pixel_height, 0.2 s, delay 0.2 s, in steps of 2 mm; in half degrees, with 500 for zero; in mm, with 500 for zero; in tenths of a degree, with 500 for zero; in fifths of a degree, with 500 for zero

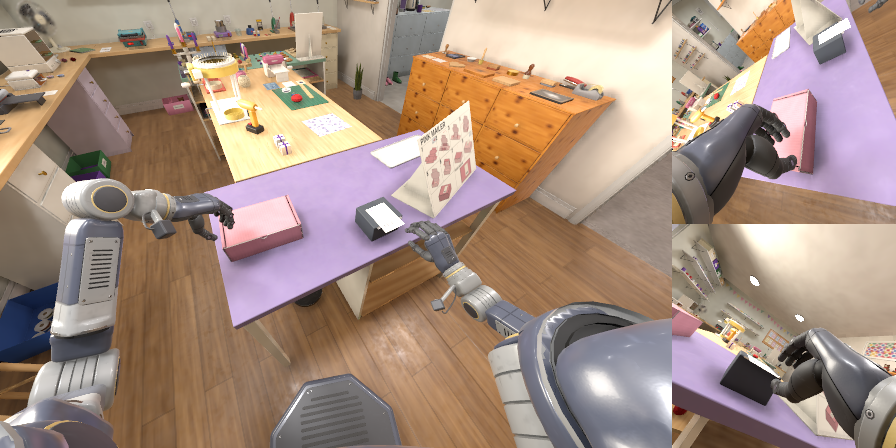R 225 533 409, -43 47 77, -23 -88 41, 30, tips 15 24 124, 21 69 126, 4 70 125, -12 70 122, -27 73 109. L -297 447 365, 5 100 7, -58 8 -81, 30, tips 15 -24 124, 21 -69 125, 4 -70 125, -12 -70 122, -28 -71 109. Base. Head -10 49. Camera 1428, 0 76 65, 100 0 0

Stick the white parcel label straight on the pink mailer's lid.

R403233441500500500499t500500500i500500500m500500500r500500500l500501500 L220229491500500500501t500500500i500500500m500500500r500500500l500500500 B500500500 E501500
